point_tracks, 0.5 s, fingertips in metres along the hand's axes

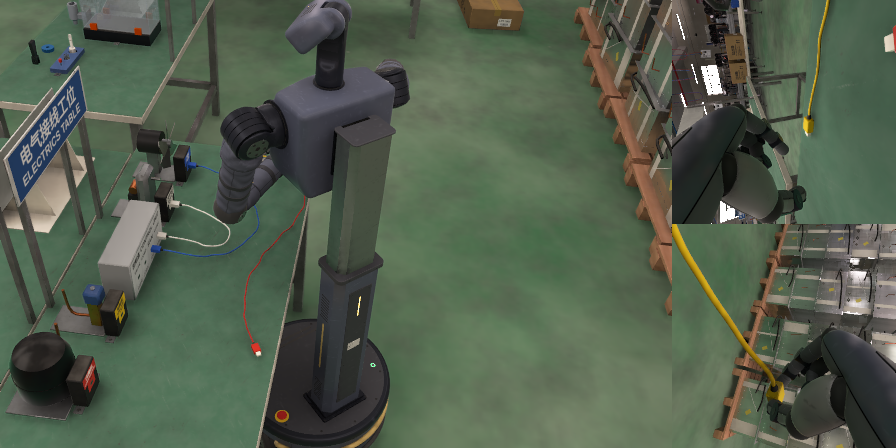R 113 -164 2343, 59 80 14, 55 -52 66, 6, tips 15 32 124, 16 61 125, 7 45 63, -10 42 56, -22 42 51. L -248 -228 2349, -77 29 57, -31 61 -73, 23, tips 16 -21 124, 15 -73 126, 7 -44 74, -10 -40 66, -22 -39 59. Base. Camera 1481, 7 -75 -66
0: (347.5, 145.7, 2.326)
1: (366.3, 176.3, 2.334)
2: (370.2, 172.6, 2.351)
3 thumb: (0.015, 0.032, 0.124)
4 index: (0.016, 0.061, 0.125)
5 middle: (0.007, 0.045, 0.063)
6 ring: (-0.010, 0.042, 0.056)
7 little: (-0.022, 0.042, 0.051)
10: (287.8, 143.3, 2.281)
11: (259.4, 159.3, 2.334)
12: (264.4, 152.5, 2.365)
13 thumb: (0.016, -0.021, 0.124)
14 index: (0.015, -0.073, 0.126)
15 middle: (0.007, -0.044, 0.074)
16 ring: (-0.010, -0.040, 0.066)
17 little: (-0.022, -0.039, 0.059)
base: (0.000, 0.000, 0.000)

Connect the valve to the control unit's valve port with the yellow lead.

0: (345.6, 162.0, 2.262)
1: (369.9, 188.1, 2.293)
2: (371.1, 184.5, 2.308)
3 thumb: (0.017, 0.049, 0.117)
4 index: (0.018, 0.044, 0.118)
7 little: (-0.021, 0.041, 0.051)
10: (290.3, 138.3, 2.337)
11: (263.2, 152.6, 2.397)
12: (269.0, 146.4, 2.427)
13 thumb: (0.016, -0.020, 0.125)
15 middle: (0.007, -0.043, 0.074)
17 little: (-0.021, -0.039, 0.059)
